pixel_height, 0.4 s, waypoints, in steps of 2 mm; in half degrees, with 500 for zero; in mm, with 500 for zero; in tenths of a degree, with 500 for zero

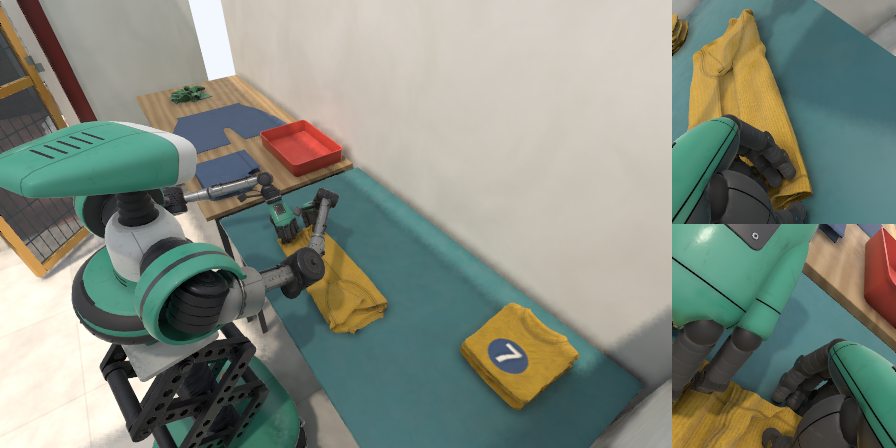R -112 900 1009, 0 100 -1, -53 1 85, 25, tips 15 29 123, 21 68 125, 4 69 125, -12 66 122, -27 68 109. L -216 899 948, 0 100 0, -55 0 83, 22, tips 16 -30 123, 21 -67 125, 4 -68 124, -13 -66 122, -28 -68 109. Base. Camera 1717, -1 66 75, 100 2 0

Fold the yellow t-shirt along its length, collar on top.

R311227406500500500490t500504501i500494500m500493500r500495500l500495500 L282238408500500501493t500497501i500506500m500507501r500505500l501504500 B500500500
